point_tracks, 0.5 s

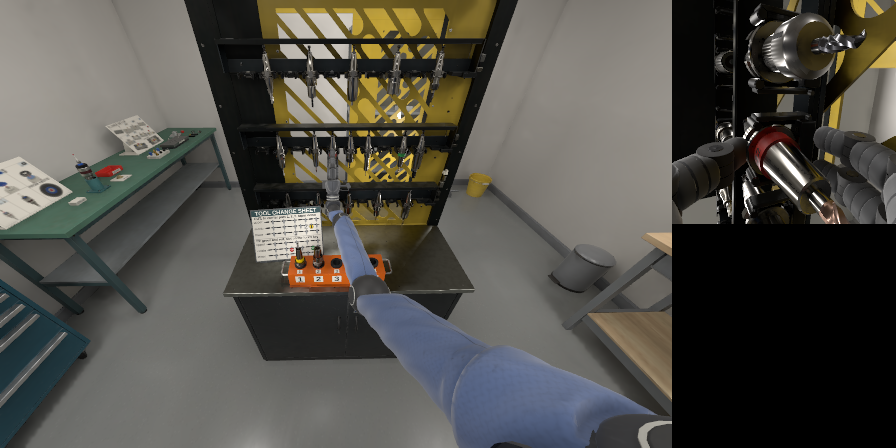R -16 -317 1025, -1 -98 -22, -1 -22 98, 51, tips 0 -39 177, 15 34 178, -15 34 178. Base. Camera 844, 0 -78 -62
0: (331.8, 180.5, 1.051)
1: (331.5, 153.2, 0.990)
2: (331.6, 154.4, 1.059)
3: (0.000, -0.039, 0.177)
4: (0.015, 0.034, 0.178)
5: (-0.015, 0.034, 0.178)
base: (0.000, 0.000, 0.000)

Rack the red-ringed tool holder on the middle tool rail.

0: (335.3, 184.8, 1.049)
1: (334.7, 157.3, 0.994)
2: (334.9, 159.2, 1.064)
3: (0.000, -0.038, 0.177)
4: (0.015, 0.036, 0.178)
5: (-0.015, 0.036, 0.178)
